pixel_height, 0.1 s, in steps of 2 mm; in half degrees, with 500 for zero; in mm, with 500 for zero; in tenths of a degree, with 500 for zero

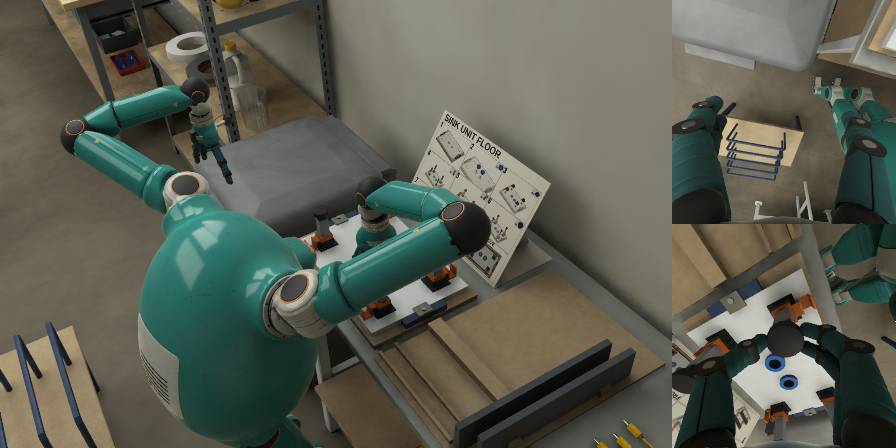R -6 1144 1190, 0 100 1, -100 0 -9, 33, tips 0 -25 145, 12 25 146, -12 25 146. L -434 1082 1579, 0 100 0, 63 0 -77, 126, tips 0 75 145, 12 -74 147, -12 -74 147. Base. Camera 2158, -6 64 77, 100 9 0

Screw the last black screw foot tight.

R378272507500560501485t500514495i500488497m500488497 L213167538 B500500500
